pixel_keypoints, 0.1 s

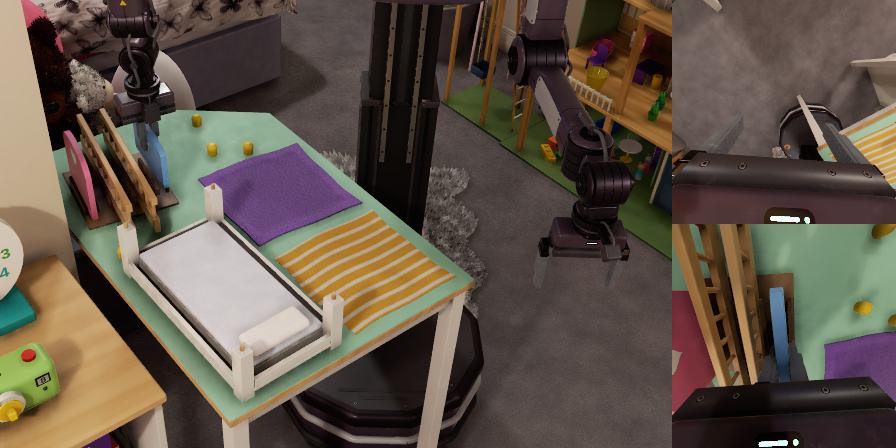R -385 -168 1873, -4 75 66, 87 -30 40, 11. L 398 94 1517, -4 75 66, -100 -4 -2, 110. Base. Camera 1964, 4 -75 -66

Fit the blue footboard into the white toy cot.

R307286479310363481318358480 L752503500 B500500500
